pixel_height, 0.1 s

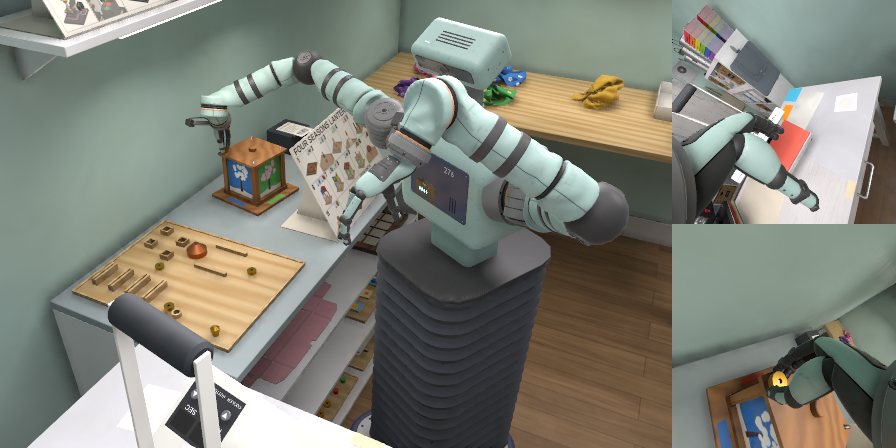R -343 865 1728, 0 100 -1, 8 1 100, 16, tips 12 25 104, 20 52 105, 5 55 105. L 54 523 789, 0 100 0, 83 0 55, 81, tips 13 10 103, 18 -89 104, 3 -90 105. Base. Camera 1036, 0 55 83, 100 0 0

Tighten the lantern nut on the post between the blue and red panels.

R222147172501547500485t502513496i499493498m500493497 L370224512500500500500 B500500500
